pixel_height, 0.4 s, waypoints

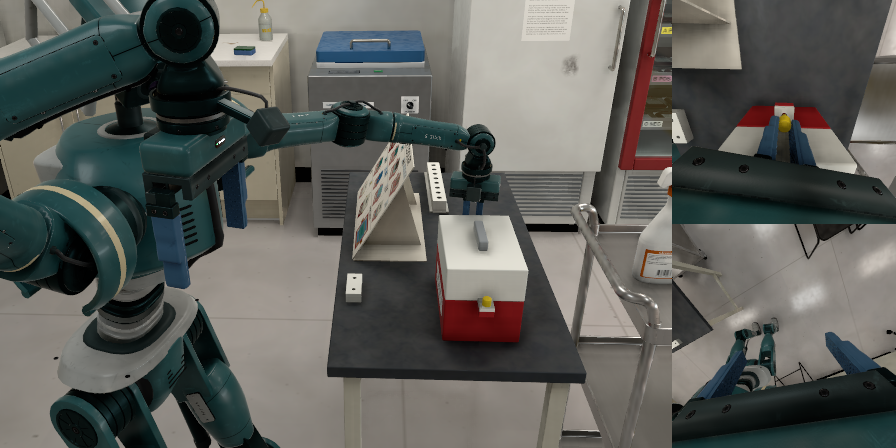R -130 309 563, 0 100 0, -31 0 -95, 110. L 309 732 1405, -1 100 1, 96 1 -27, 16. Base. Camera 880, -1 46 89, 100 2 0

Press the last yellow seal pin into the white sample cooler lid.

R208242570 L470225139500501499484 B500500500
